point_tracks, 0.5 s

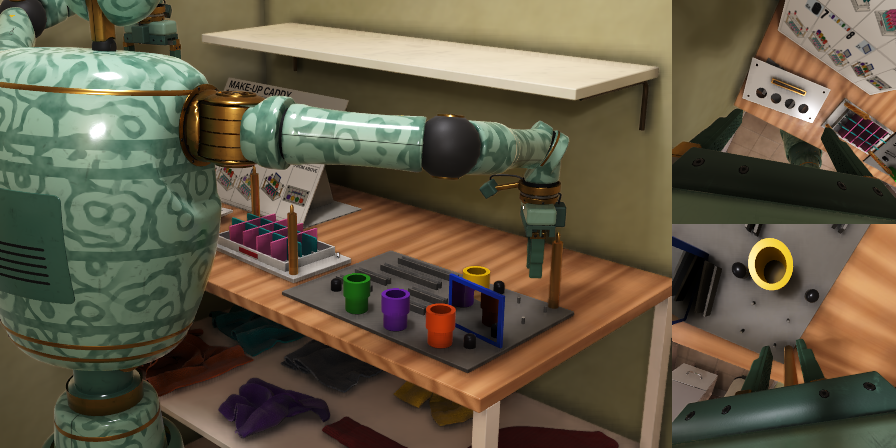R 342 73 1617, 1 95 33, 10 -33 94, 34. L -401 -326 2066, 1 95 33, 88 14 -44, 110. Base. Camera 685, -1 -94 -33
0: (537.6, 198.8, 1.578)
1: (535.0, 271.1, 1.591)
2: (531.7, 259.5, 1.642)
10: (148.8, 19.8, 2.027)
11: (176.7, 77.4, 2.037)
12: (129.6, 73.0, 2.095)
base: (0.000, 0.000, 0.000)

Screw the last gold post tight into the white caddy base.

0: (556.3, 201.2, 1.577)
1: (553.5, 273.4, 1.591)
2: (549.7, 261.8, 1.642)
10: (148.8, 19.8, 2.027)
11: (176.8, 77.4, 2.037)
12: (129.7, 73.0, 2.095)
